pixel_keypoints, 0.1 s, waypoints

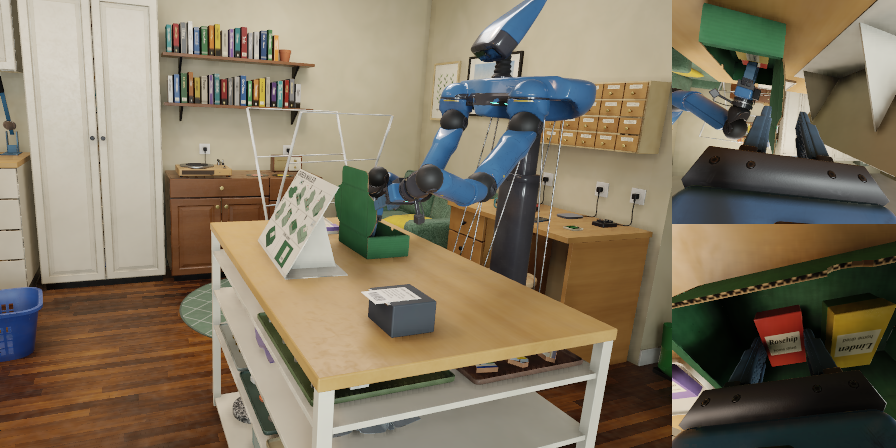R 106 48 1841, -20 97 15, 38 22 -90, 53. L 147 -58 1547, -47 28 84, -87 0 -49, 36. Base. Camera 1309, 5 -97 -22

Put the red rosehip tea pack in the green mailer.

R535470500523514504533523496 L569450500538470499555470502 B500500500
